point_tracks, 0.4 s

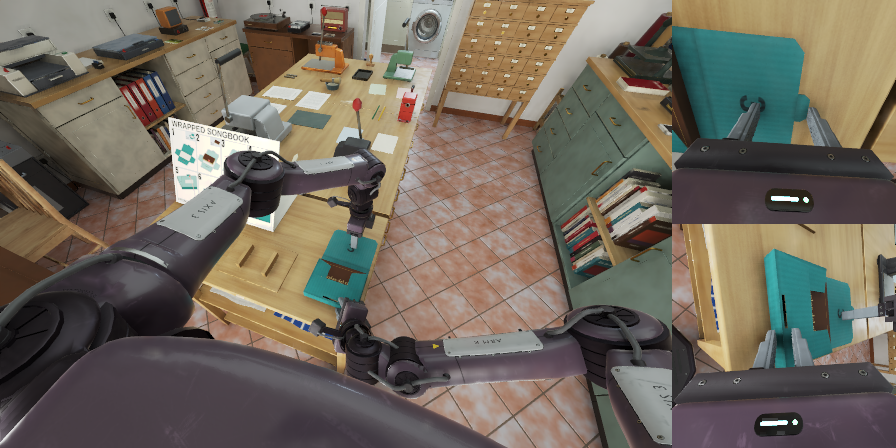R 14 221 639, -18 -12 98, 28 -96 -7, 20. L 72 43 801, 0 64 77, 35 -72 60, 62. Base. Head 20 52. Camera 669, 0 -62 -79
0: (351.2, 330.5, 0.522)
1: (338.1, 312.3, 0.641)
2: (342.4, 298.4, 0.638)
10: (359.3, 211.7, 0.709)
11: (359.9, 226.8, 0.826)
12: (352.7, 245.2, 0.777)
base: (0.000, 0.000, 0.000)
head: (0.351, 0.899)

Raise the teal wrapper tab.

0: (351.2, 331.1, 0.522)
1: (338.2, 313.0, 0.641)
2: (342.5, 299.2, 0.638)
10: (359.1, 211.7, 0.706)
11: (359.6, 227.3, 0.822)
12: (352.4, 245.5, 0.773)
head: (0.349, 0.899)
